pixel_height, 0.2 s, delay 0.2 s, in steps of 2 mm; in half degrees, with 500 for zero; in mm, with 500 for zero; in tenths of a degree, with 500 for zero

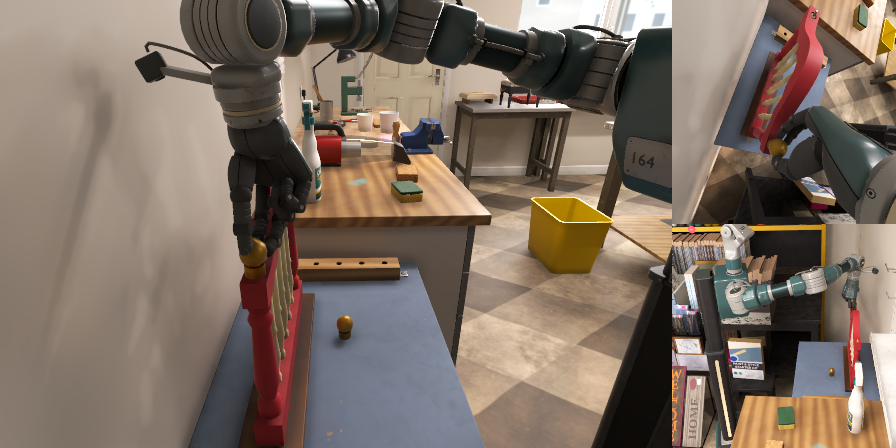R -94 202 401, -8 88 -46, 26 47 85, 25, tips 15 27 124, 24 68 125, 6 67 126, -10 43 56, -22 41 51. Base. Camera 1295, -1 41 91, 100 1 0

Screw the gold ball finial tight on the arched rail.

R253242547500477500510t500494500i500506500m500507500r500500500l500500501 B500500500
